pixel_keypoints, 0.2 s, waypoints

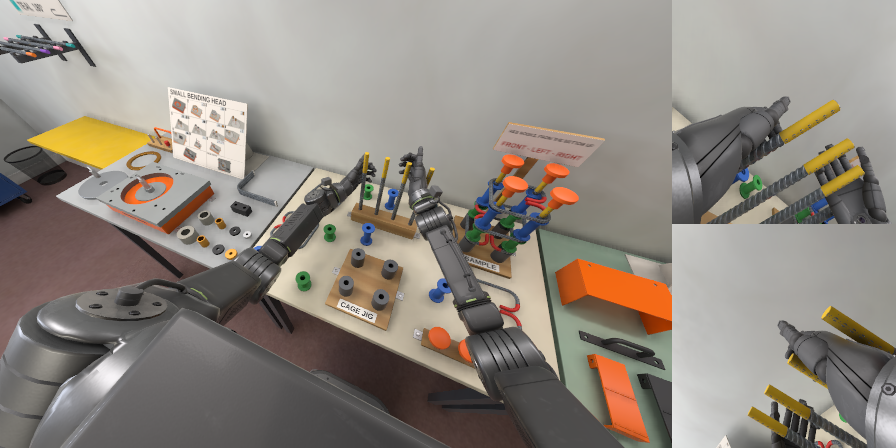R 168 -174 621, -76 -62 21, 63 -60 48, 0, tips 54 81 67, 19 68 89, 4 70 93, -11 66 89, -26 57 76. L 124 -153 692, 97 -5 -25, -12 77 -63, 0, tips 54 -81 67, 19 -68 88, 4 -71 94, -11 -66 89, -26 -58 77. Base. Camera 644, 0 -63 -78

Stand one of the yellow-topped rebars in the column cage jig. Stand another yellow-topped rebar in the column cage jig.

R590448525552414524556409523t499500500i500500500m500500500r500500500l500500500 L505434486542431484542425484t499500499i500500500m500500500r500500500l499500500 B500500500
